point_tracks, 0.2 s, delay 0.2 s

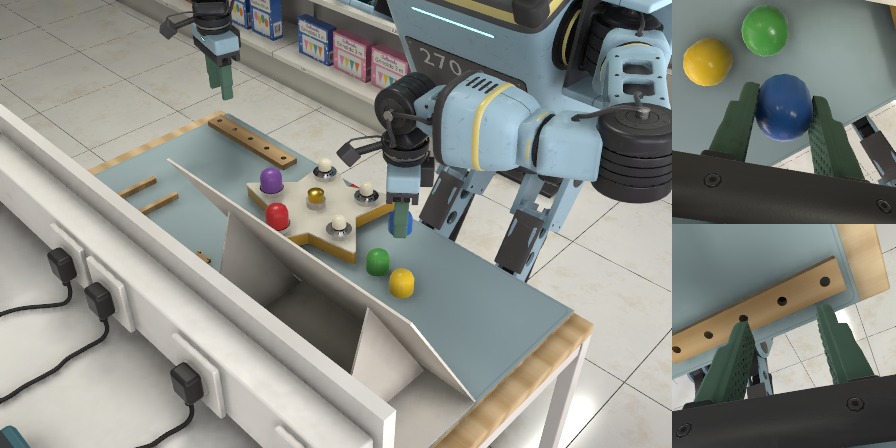R -225 -267 1442, 1 78 62, -52 -52 67, 47. L 101 -4 1155, 1 78 62, 9 -62 78, 37. Base. Camera 809, -1 -78 -62
0: (213.1, 28.0, 1.367)
1: (227.3, 93.2, 1.419)
2: (212.9, 79.5, 1.464)
10: (403.3, 155.6, 1.080)
11: (400.0, 209.2, 1.177)
12: (399.2, 231.5, 1.133)
base: (0.000, 0.000, 0.000)

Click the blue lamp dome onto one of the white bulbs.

0: (213.0, 27.7, 1.367)
1: (227.2, 92.9, 1.419)
2: (212.9, 79.3, 1.464)
10: (360.9, 111.4, 1.143)
11: (362.9, 167.7, 1.235)
12: (356.3, 182.5, 1.202)
